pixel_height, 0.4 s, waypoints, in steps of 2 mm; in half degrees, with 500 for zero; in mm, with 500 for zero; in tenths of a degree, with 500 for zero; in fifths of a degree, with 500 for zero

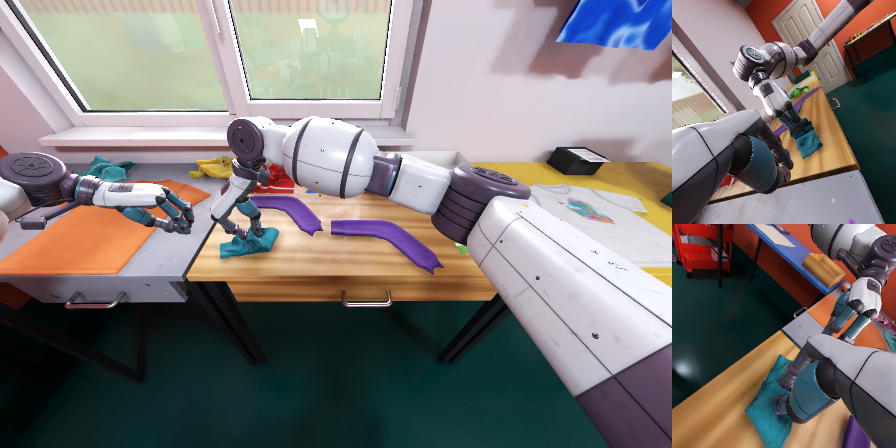R -231 420 427, 19 98 5, -94 19 -27, 3, tips 23 39 154, 29 63 155, 11 62 155. L -400 396 426, 34 93 12, -88 36 -29, 0, tips 19 -52 152, 31 -65 155, 6 -65 154. Base. Head 0 42. Camera 1222, 0 67 74, 100 0 0

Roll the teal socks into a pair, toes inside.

R251234398499500505497t503543482i499474487m496486492 L181227413t501499500i500502500m500500501 B500500500
